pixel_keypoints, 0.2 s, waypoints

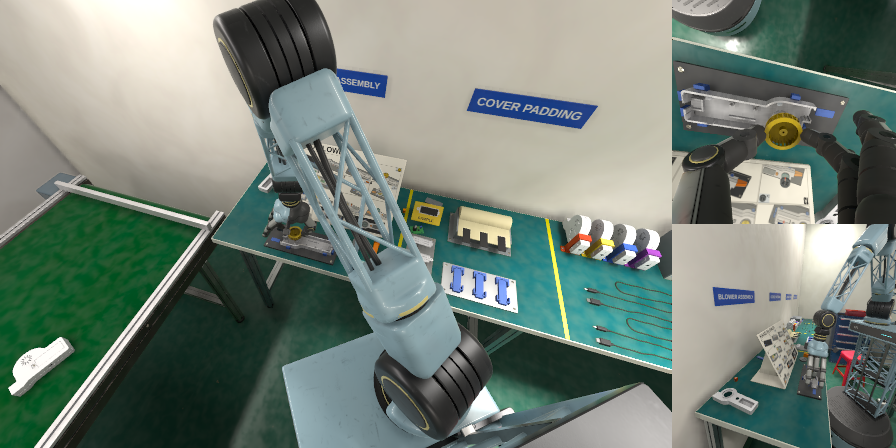R -149 24 1037, -6 54 84, -99 -16 3, 45, tips 0 -36 175, 30 98 175, 0 32 177, -30 95 176. Camera 1715, 0 -62 -78

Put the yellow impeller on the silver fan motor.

R456479501465510501451507501t500515496i500500500m500478493r500500500
